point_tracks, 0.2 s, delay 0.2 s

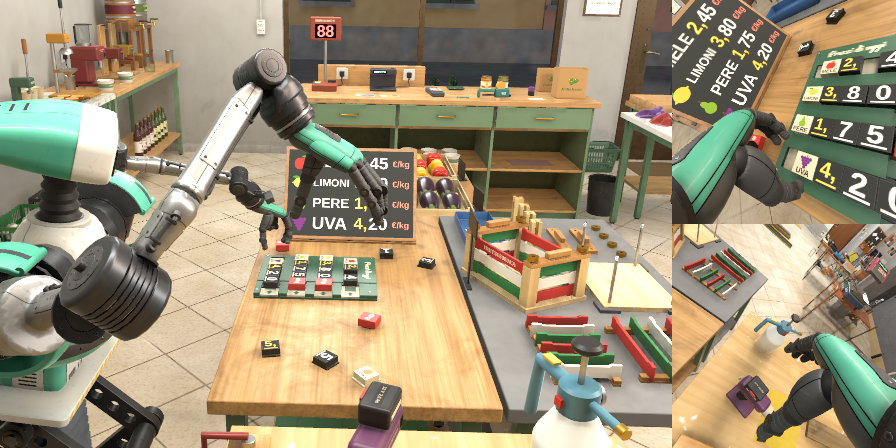R 1 -17 948, -2 94 35, 100 2 -1, 96, tips 15 -12 123, 21 106 124, 4 106 125, -13 107 122, -28 104 102. L -169 51 1839, -1 94 33, -71 23 -66, 57, tips 15 -11 124, 24 -83 125, 7 -83 125, -10 -40 66, -21 -40 59. Base. Camera 775, 2 -94 -35
0: (337.0, 128.7, 0.907)
1: (295.2, 210.2, 0.949)
2: (375.8, 211.9, 0.948)
3: (0.015, -0.012, 0.123)
4: (0.021, 0.106, 0.124)
5: (0.004, 0.106, 0.125)
6: (-0.013, 0.107, 0.122)
7: (-0.028, 0.104, 0.102)
10: (273.3, 200.2, 1.799)
11: (263.6, 244.7, 1.814)
12: (285.0, 237.9, 1.865)
13: (0.015, -0.011, 0.124)
14: (0.024, -0.083, 0.125)
15: (0.007, -0.083, 0.125)
16: (-0.010, -0.040, 0.066)
17: (-0.021, -0.040, 0.059)
base: (0.000, 0.000, 0.000)

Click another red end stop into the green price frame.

0: (337.2, 128.8, 0.907)
1: (295.3, 210.3, 0.949)
2: (375.9, 212.1, 0.948)
10: (277.2, 191.1, 1.888)
11: (273.9, 234.8, 1.894)
12: (282.3, 225.8, 1.965)
13: (0.015, -0.010, 0.124)
